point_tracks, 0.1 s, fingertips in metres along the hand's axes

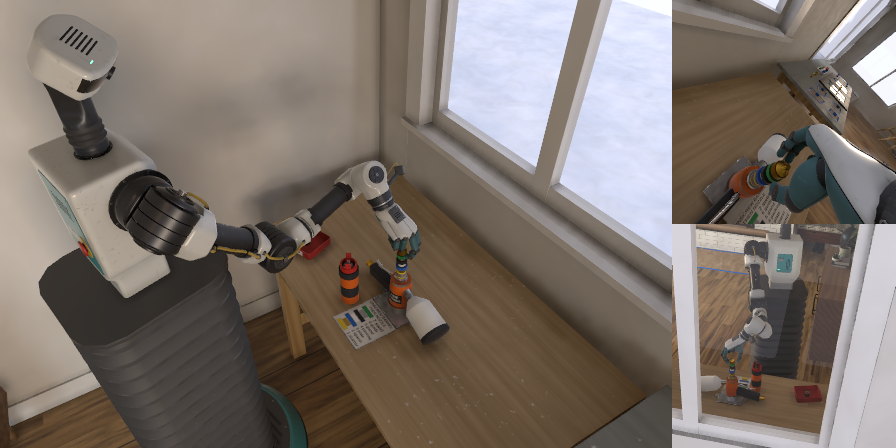R 176 65 1379, 4 74 67, 71 45 -54, 36, tips 14 21 124, 24 72 125, 6 72 125, -10 42 60, -22 41 54. Base. Camera 1213, -5 -75 -66
0: (403.2, 213.3, 1.299)
1: (393.1, 242.4, 1.394)
2: (409.5, 252.3, 1.364)
3 thumb: (0.014, 0.021, 0.124)
4 index: (0.024, 0.072, 0.125)
5 middle: (0.006, 0.072, 0.125)
6 ring: (-0.010, 0.042, 0.060)
7 little: (-0.022, 0.041, 0.054)
base: (0.000, 0.000, 0.000)

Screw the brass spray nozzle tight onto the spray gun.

0: (403.1, 213.4, 1.299)
1: (390.8, 246.0, 1.385)
2: (411.9, 249.1, 1.373)
3 thumb: (0.014, 0.020, 0.124)
5 middle: (0.005, 0.073, 0.125)
6 ring: (-0.010, 0.040, 0.064)
7 little: (-0.021, 0.040, 0.057)
